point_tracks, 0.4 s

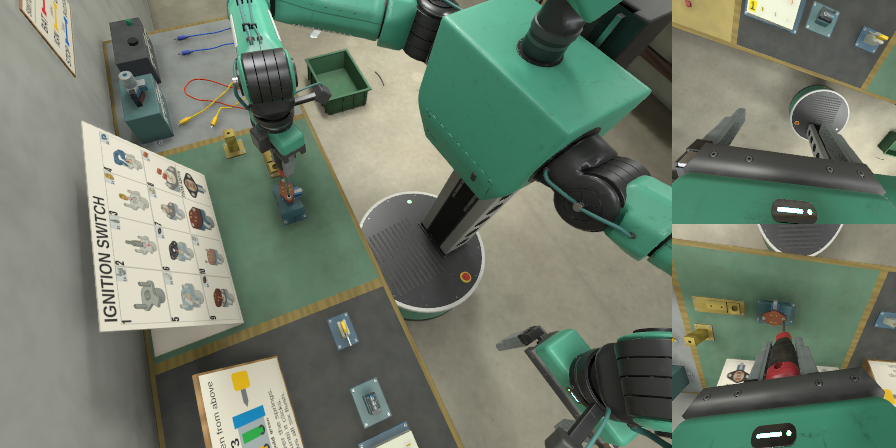R -108 -124 674, -3 44 89, 61 72 -33, 32. L 281 226 467, -3 44 90, -49 -79 37, 110. Base. Camera 765, 3 -44 -90
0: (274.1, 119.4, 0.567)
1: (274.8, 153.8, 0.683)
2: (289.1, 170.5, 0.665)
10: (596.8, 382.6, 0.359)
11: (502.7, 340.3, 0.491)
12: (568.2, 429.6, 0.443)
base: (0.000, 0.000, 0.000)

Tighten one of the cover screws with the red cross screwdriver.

0: (273.7, 120.5, 0.568)
1: (284.2, 157.4, 0.682)
2: (279.1, 167.8, 0.670)
10: (596.5, 382.5, 0.359)
11: (502.5, 340.4, 0.491)
12: (568.0, 429.7, 0.443)
